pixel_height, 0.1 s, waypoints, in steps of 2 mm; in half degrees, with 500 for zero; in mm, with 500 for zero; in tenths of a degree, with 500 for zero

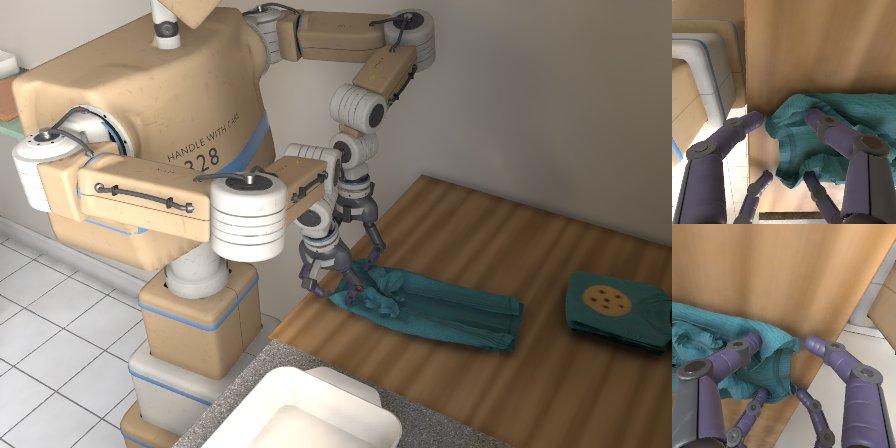R -4 802 904, 13 97 19, -93 5 37, 40, tips 0 -29 146, 0 27 146. L 31 802 997, 0 99 -13, 93 -5 -37, 39, tips 0 28 146, 0 -27 147. Base. Camera 1720, 0 58 81, 100 0 0

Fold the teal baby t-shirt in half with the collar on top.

R334294458500500500490t500505500i500495500 L353261459500500500489t500495500i500505500 B501501500
